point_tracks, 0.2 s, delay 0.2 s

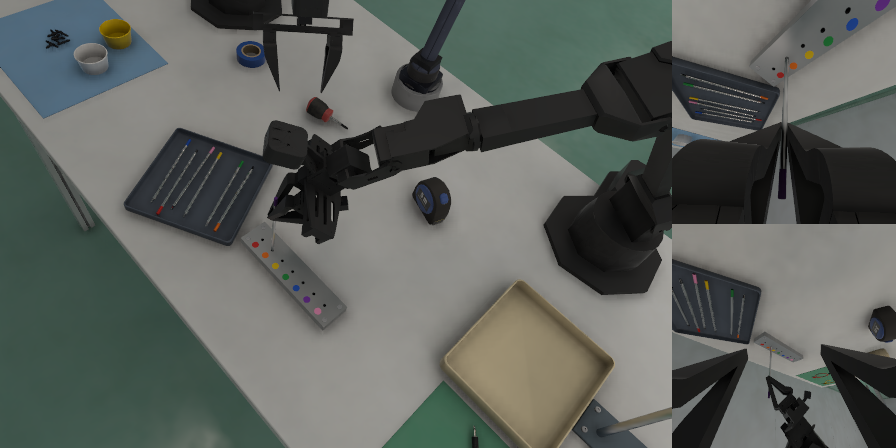R -56 -223 779, -6 92 38, 99 -1 17, 66. L -89 -15 698, -74 36 57, 0 84 -54, 4. Camera 713, 14 -53 -84
0: (302.5, 1.0, 0.733)
1: (272.7, 82.3, 0.771)
2: (326.4, 84.6, 0.786)
10: (334.6, 177.9, 0.630)
11: (272.0, 219.5, 0.692)
12: (273.1, 205.7, 0.704)

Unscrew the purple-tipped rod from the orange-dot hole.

0: (302.5, 1.0, 0.732)
1: (272.7, 82.3, 0.771)
2: (326.4, 84.5, 0.786)
10: (335.2, 177.8, 0.625)
11: (271.2, 221.2, 0.685)
12: (275.0, 199.0, 0.707)
